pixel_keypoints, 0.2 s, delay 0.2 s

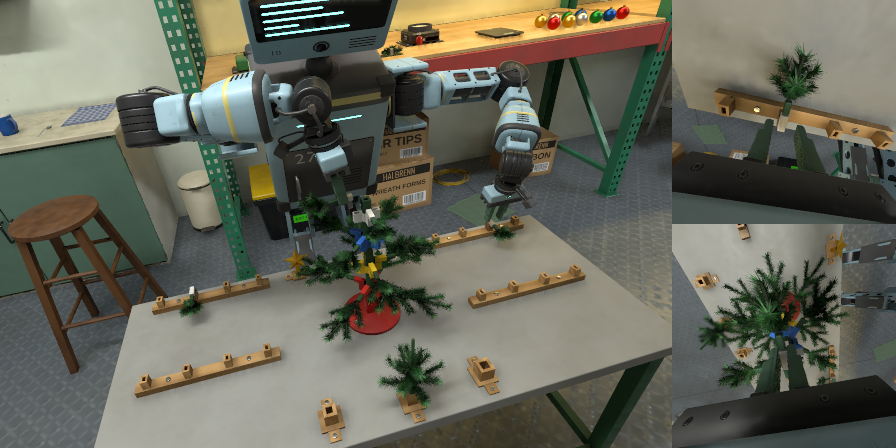R 11 -57 802, 26 77 59, -24 -54 81, 11. L 487 -24 1192, 3 66 75, -97 21 -15, 30. Base. Camera 769, -9 -82 -56

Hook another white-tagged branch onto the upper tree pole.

R492381502507462507506454496 L667446501
